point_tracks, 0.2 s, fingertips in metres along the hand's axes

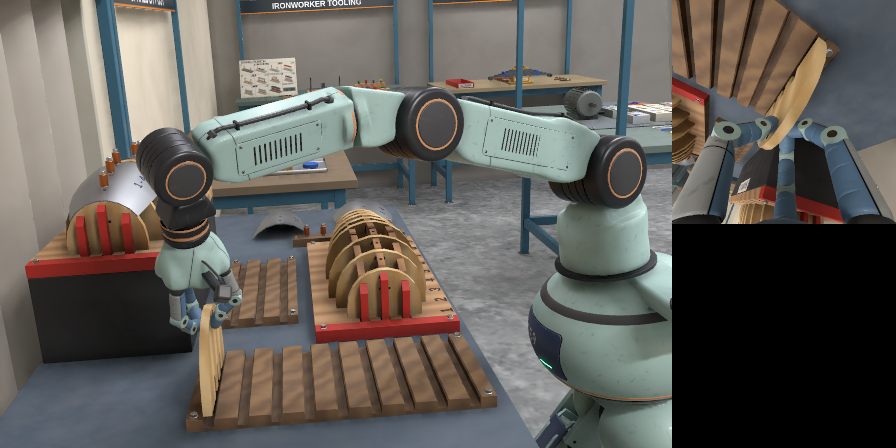R -185 134 971, 2 80 59, -100 7 -6, 5, tips 0 -15 145, 5 7 142, -5 7 142. Base. Camera 517, -5 -96 -28
0: (189.5, 252.4, 0.900)
1: (211.1, 318.9, 0.972)
2: (192.8, 320.3, 0.970)
3 thumb: (0.000, -0.015, 0.145)
4 index: (0.005, 0.007, 0.142)
5 middle: (-0.005, 0.007, 0.142)
base: (0.000, 0.000, 0.000)

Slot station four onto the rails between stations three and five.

0: (199.4, 222.6, 0.897)
1: (228.2, 291.0, 0.969)
2: (194.0, 293.4, 0.967)
3 thumb: (0.000, 0.015, 0.125)
4 index: (-0.022, -0.012, 0.115)
5 middle: (0.022, -0.012, 0.116)
